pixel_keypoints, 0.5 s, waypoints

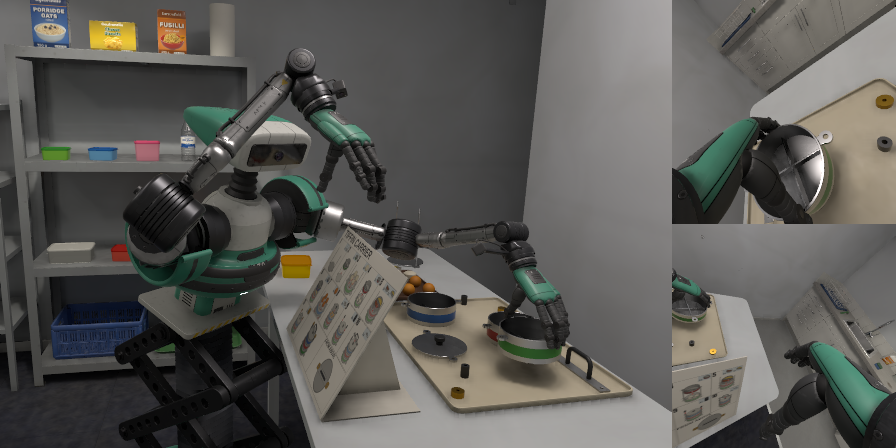R 24 -58 945, -3 98 21, 82 15 -55, 96, tips 15 -12 123, 21 106 124, 4 106 125, -13 107 122, -28 104 102. L 414 232 1186, -3 98 21, -39 -21 90, 96, tips 16 26 116, 21 -115 120, 4 -114 122, -13 -111 119, -28 -104 102. Base. Camera 1312, 3 -98 -21

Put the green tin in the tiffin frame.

R515341501486442501542453501 L684513588658578577701598597t495484504i499520506m501513503r502507502l500500500 B500500499
